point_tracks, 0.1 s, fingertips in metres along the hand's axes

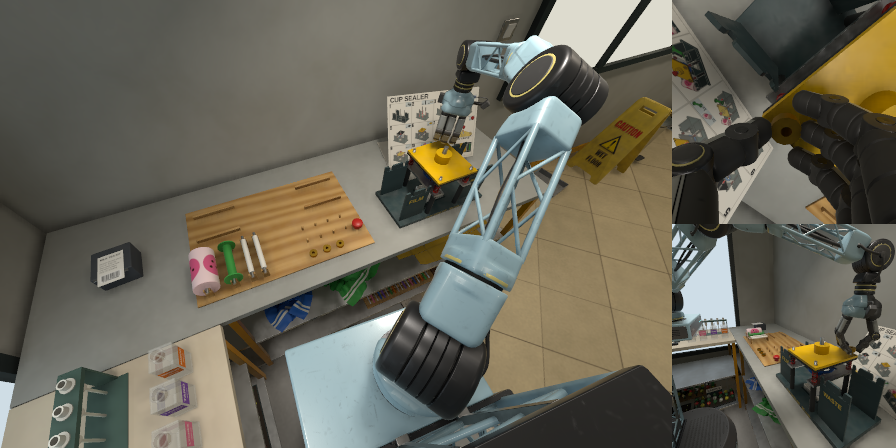R 417 -339 1074, -2 63 78, -33 73 -60, 24, tips 0 -23 175, 30 16 176, 0 25 178, -30 16 176. Base. Head -19 53. Camera 888, 0 -60 -80
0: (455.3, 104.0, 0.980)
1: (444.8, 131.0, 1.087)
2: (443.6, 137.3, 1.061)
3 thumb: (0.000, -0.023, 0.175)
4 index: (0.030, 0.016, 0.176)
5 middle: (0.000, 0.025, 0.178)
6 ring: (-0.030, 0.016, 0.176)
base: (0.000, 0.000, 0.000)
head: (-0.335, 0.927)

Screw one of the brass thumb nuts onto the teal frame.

0: (455.0, 104.9, 0.983)
1: (444.3, 132.7, 1.085)
2: (443.6, 136.9, 1.068)
3 thumb: (0.000, -0.015, 0.173)
4 index: (0.030, 0.017, 0.176)
5 middle: (0.000, 0.012, 0.174)
